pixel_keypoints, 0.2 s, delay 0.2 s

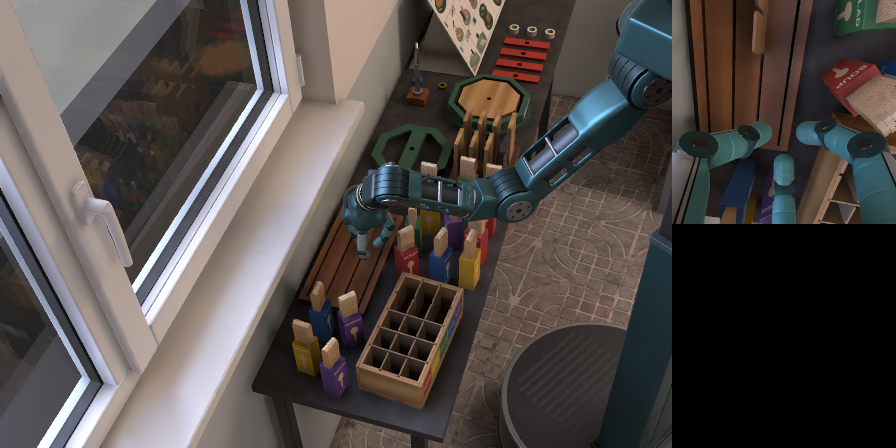R 67 44 1846, 6 65 75, 74 48 -47, 26, tips 0 -21 153, 19 11 152, -18 11 153. Base. Camera 1527, -9 -68 -73

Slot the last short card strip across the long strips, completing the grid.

R532415543528462542536483539t500500500i500500501m500500500 B500500500
